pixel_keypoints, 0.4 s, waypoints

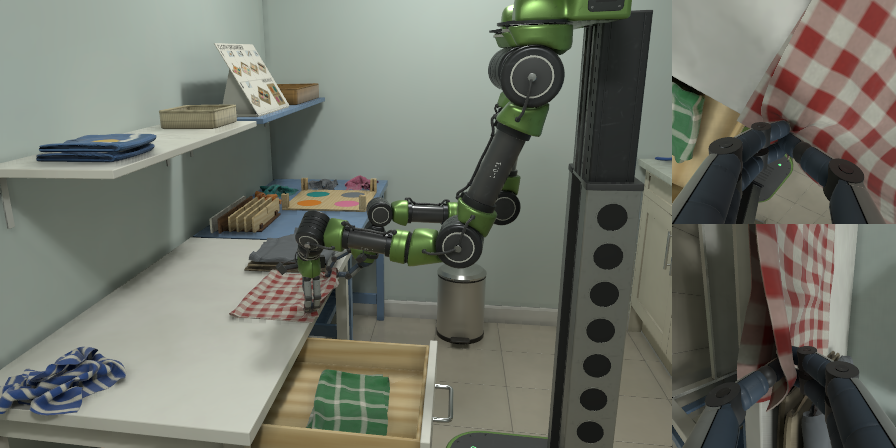R -15 145 1744, -81 56 17, -58 -78 -21, 0, tips 0 -2 145, 12 4 147, -12 4 147. L -67 212 1529, 2 96 28, -27 -26 93, 0, tips 0 3 145, 12 -3 147, -12 -4 147. Base. Camera 1451, -3 -96 -28

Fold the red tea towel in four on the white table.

R527536499496572498492565498t500526484i500480489m500479488 L472550499473613499474618499t500475483i500520488m500520489 B500500500
